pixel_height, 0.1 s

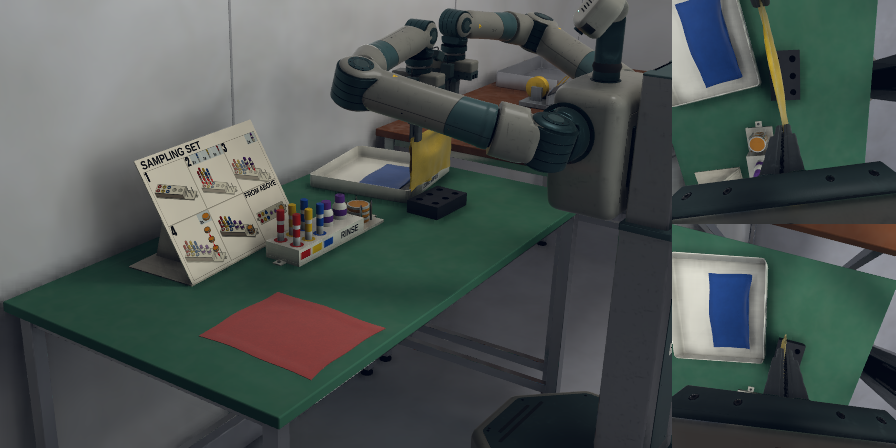R 312 674 2506, -1 100 1, 85 1 -52, 2. L 207 672 2329, 0 100 0, 85 0 -53, 2. Base. Camera 899, 0 36 93, 100 -1 0

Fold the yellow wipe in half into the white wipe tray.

R443113225502497503501 L411129227502497503499 B500500500
